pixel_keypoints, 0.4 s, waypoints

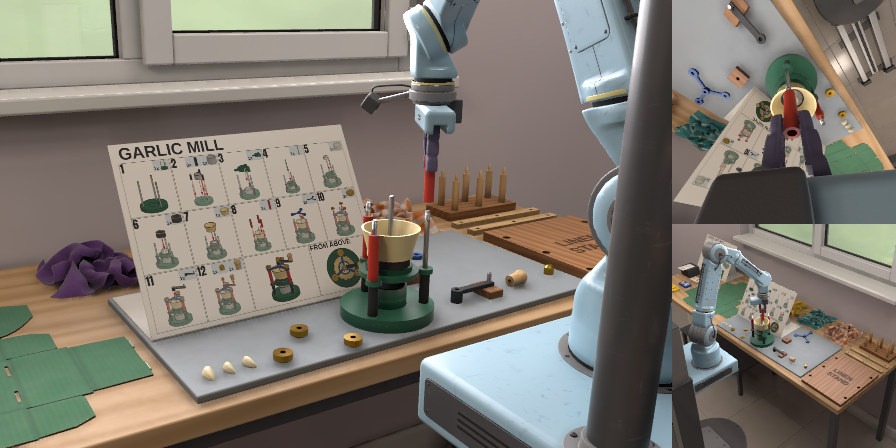R 142 -96 1132, -1 96 29, 4 29 -96, 15. Base. Camera 1252, 1 -96 -29

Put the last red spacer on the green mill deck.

R594295504589411501593417505 B500500500
